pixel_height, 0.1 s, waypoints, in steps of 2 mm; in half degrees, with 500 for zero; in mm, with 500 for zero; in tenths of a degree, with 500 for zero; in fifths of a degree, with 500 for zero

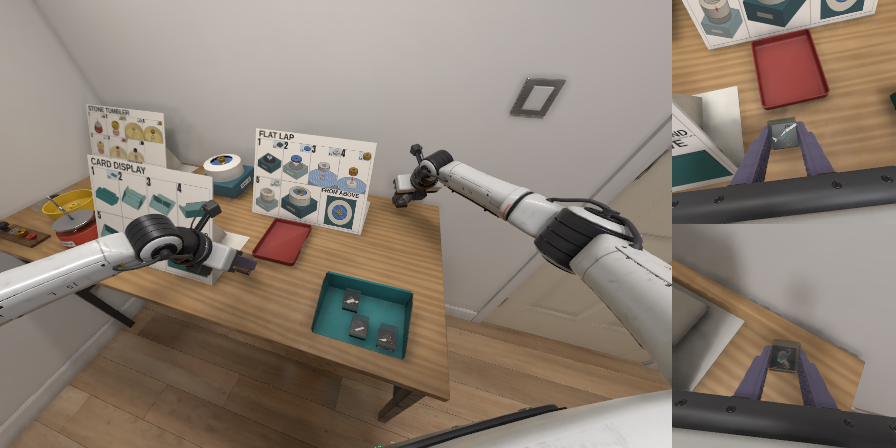R 234 493 639, -5 83 56, 100 0 9, 39. L -246 491 362, 17 87 46, 94 0 -34, 39. Base. Head -12 44. Camera 1364, 0 69 72, 100 0 0

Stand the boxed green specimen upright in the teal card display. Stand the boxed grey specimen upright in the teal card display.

R403191455500498500490 L237254456499500500490 B500500500 E505501
